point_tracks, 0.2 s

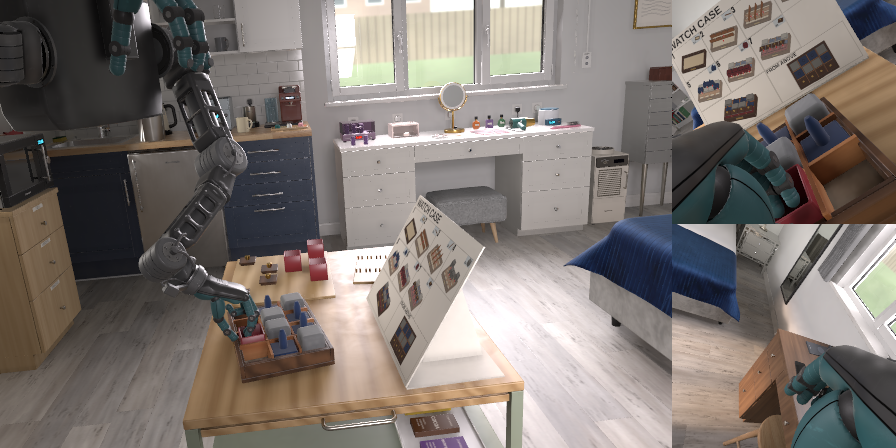R -193 -176 599, 7 96 28, 91 6 -41, 96, tips 15 -12 123, 21 106 124, 4 106 125, -13 107 122. L -202 229 1166, 20 93 30, -93 27 -24, 13, tips 15 -33 124, 24 -61 125, 7 -61 125, -10 -40 66. Base. Camera 590, -7 -96 -28
0: (138.2, -62.0, 0.566)
1: (116.8, 63.7, 0.623)
2: (200.1, 56.6, 0.575)
3: (0.015, -0.012, 0.123)
4: (0.021, 0.106, 0.124)
5: (0.004, 0.106, 0.125)
6: (-0.013, 0.107, 0.122)
10: (224.3, 280.1, 1.131)
11: (231.2, 334.2, 1.162)
12: (246.7, 329.2, 1.170)
13: (0.015, -0.033, 0.124)
14: (0.024, -0.061, 0.125)
15: (0.007, -0.061, 0.125)
16: (-0.010, -0.040, 0.066)
base: (0.000, 0.000, 0.000)

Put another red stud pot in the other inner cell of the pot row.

10: (222.8, 267.6, 1.129)
11: (229.8, 322.1, 1.160)
12: (245.3, 317.2, 1.168)
13: (0.015, -0.032, 0.124)
